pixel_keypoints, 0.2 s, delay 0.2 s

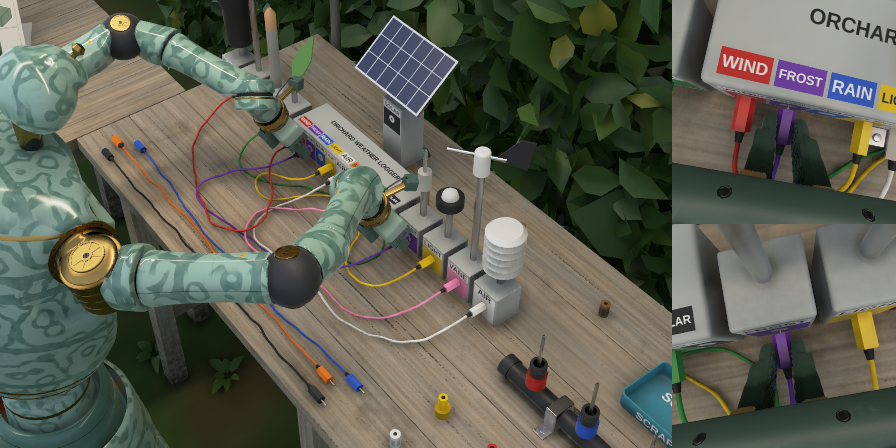R 119 29 1938, 40 42 81, 60 55 -58, 15. L -73 -155 2133, 40 44 80, 58 56 -60, 15. Base. Camera 2279, -3 -71 -71

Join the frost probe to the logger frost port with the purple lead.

R543478502563513500570522504 L443340503472387505467381501 B500500500
